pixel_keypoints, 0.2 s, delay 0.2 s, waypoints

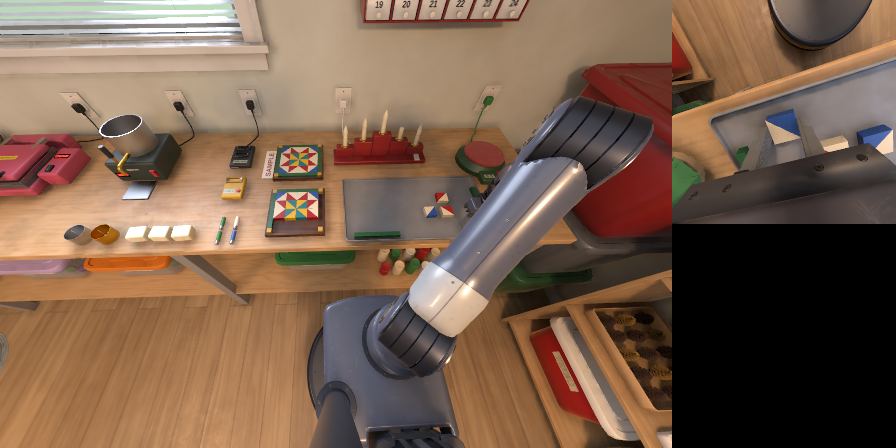R 472 -1 782, 1 53 85, -100 1 0, 39. Base. Camera 687, 0 -54 -84

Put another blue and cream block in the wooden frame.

R646455452634489459619489458 B500500500
